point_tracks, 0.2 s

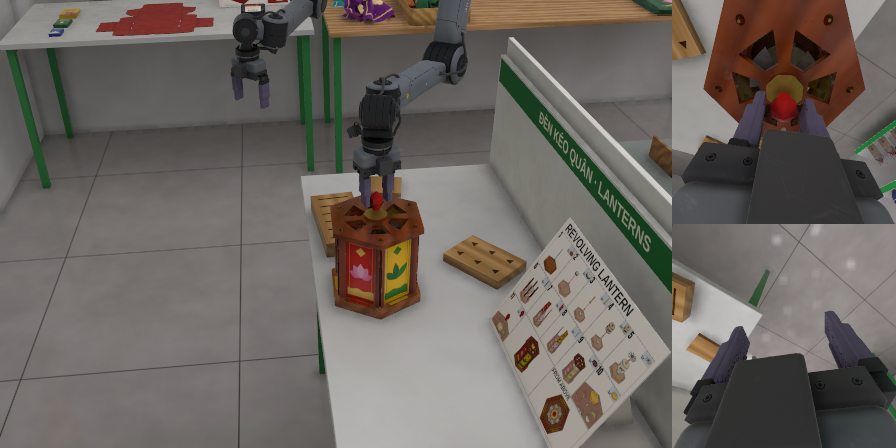R -245 -363 2092, 2 84 54, -78 -33 54, 94. L 91 -60 1622, 2 84 54, -92 22 -32, 44. Base. Camera 1080, -2 -84 -54
0: (247.3, 58.2, 2.028)
1: (264.9, 102.8, 2.062)
2: (236.9, 93.6, 2.123)
10: (376.2, 148.7, 1.557)
11: (362.5, 199.5, 1.612)
12: (388.0, 193.6, 1.632)
base: (0.000, 0.000, 0.000)

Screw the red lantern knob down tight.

0: (247.3, 58.3, 2.028)
1: (264.9, 102.8, 2.062)
2: (236.9, 93.6, 2.123)
10: (376.1, 148.6, 1.557)
11: (366.3, 202.0, 1.602)
12: (384.1, 191.1, 1.642)
